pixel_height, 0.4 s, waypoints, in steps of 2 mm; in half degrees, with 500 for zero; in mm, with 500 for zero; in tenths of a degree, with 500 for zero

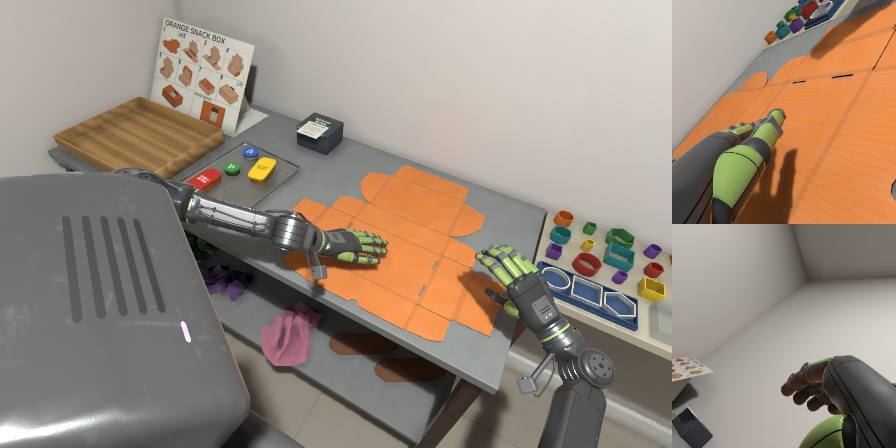R 334 585 460, -37 36 85, -38 -90 22, 83, tips 15 -2 124, 21 96 125, 4 96 125, -12 97 122, -28 97 106. L 72 721 572, 19 98 9, -88 21 -42, 28, tips 55 -104 74, 26 -140 101, 5 -154 102, -17 -145 97, -39 -121 88. Base. Camera 1564, 4 70 71, 100 -6 0

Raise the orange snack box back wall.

R486274489t500500500i500501500l500500501 L347276406500500500501t501501500i500497496m500500500r500500500l499498497 B500500500
